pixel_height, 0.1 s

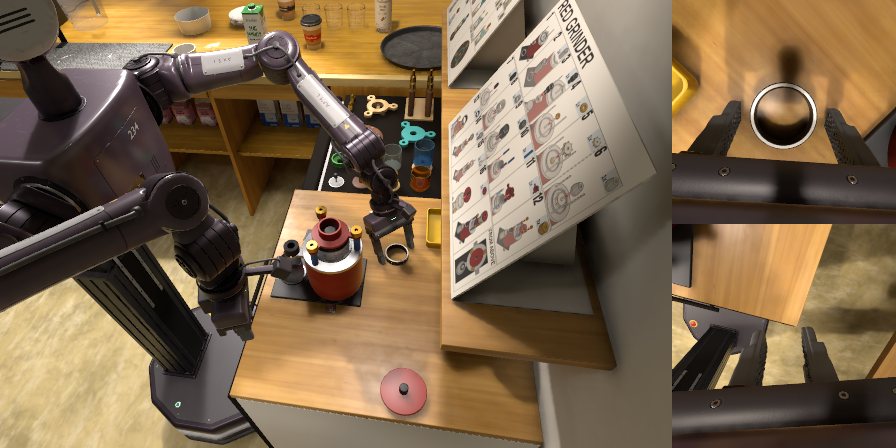R -198 623 325, 0 100 0, 20 0 -98, 32. L 89 838 619, 19 93 -32, -86 0 -51, 77. Base. Camera 856, -6 76 65, 100 7 0

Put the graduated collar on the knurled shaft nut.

R245322232 L395250018500501500500 B500500500
